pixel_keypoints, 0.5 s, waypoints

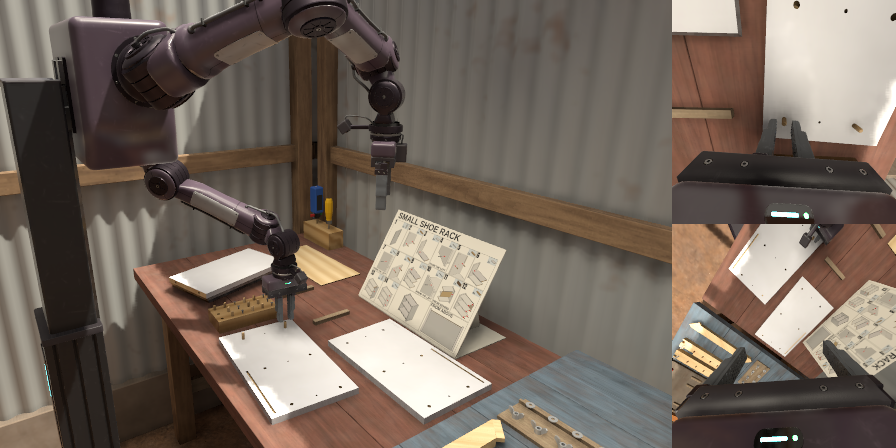R 101 -59 1064, -1 95 31, 17 -31 94, 110. L -138 249 1354, -1 95 31, -86 15 -48, 20. Base. Camera 711, 1 -95 -31

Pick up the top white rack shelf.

R548373500 L448545488442610488455604488 B500500500
